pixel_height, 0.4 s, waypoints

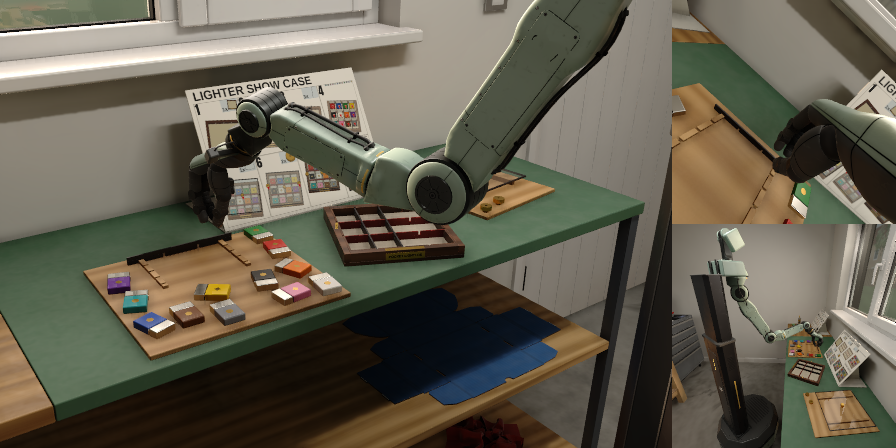R -228 551 1307, -4 100 5, -69 -6 72, 10, tips 19 42 148, 31 71 150, 8 71 150, -14 49 79. Base. Camera 629, 0 40 92, 100 -1 0

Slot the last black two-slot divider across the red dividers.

R179227058501520500500t500500500i500500500m500500500r500500498 B500500500
